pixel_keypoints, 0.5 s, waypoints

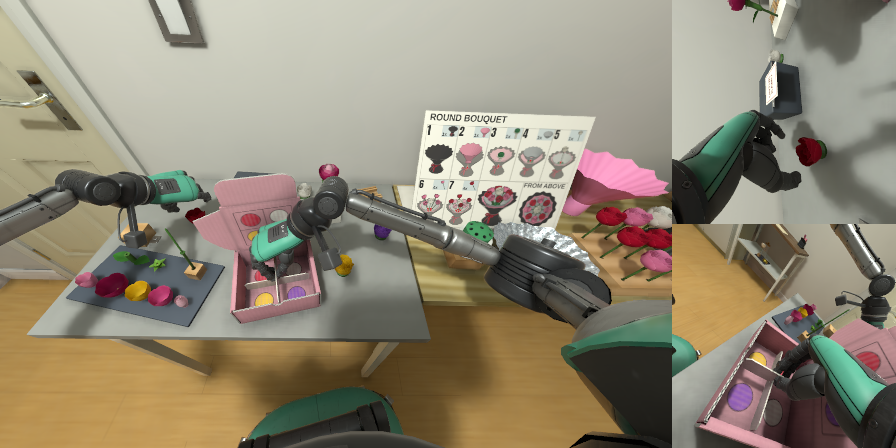R -129 103 476, -12 66 74, -97 7 -22, 0, tips 16 40 124, 24 51 126, 6 52 125, -10 43 56, -22 42 51. L -381 -53 590, -35 18 92, -84 39 -39, 38, tips 15 -10 125, 15 -83 125, 6 -44 74, -10 -40 66, -21 -39 60. Base. Camera 488, 4 -66 -75

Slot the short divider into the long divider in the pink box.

R433521508t502516494i496490496m499492496r500500500l500500500 L342447499t500501500i500500500m500500499r500501500l500500501 B500500500
